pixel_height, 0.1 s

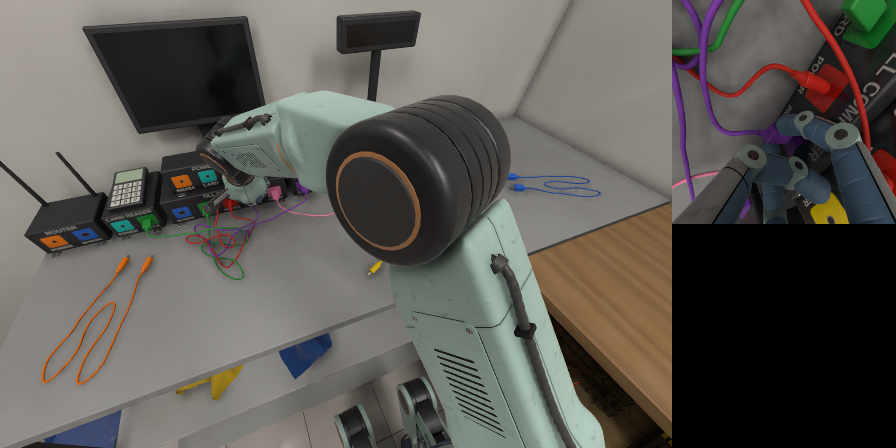R -217 445 510, -15 86 49, -29 -51 81, 23, tips 0 28 102, 14 -7 142, -14 -7 142. Base. Head -21 47. Camera 491, 0 73 68, 100 0 0

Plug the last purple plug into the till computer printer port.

R251196042501500501485i477505491m524505490 B500500500
